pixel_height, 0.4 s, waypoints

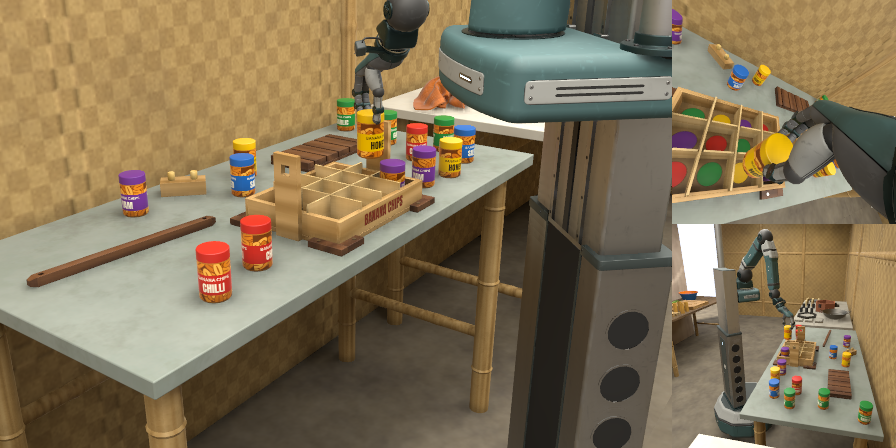R 64 352 1465, -1 100 0, -38 0 93, 47, tips 15 15 124, 21 77 125, 4 77 125. Base. Camera 572, 0 37 93, 100 1 0

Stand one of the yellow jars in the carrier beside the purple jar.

R373137167501503500485t501511499i499494499m500495499 B500500500
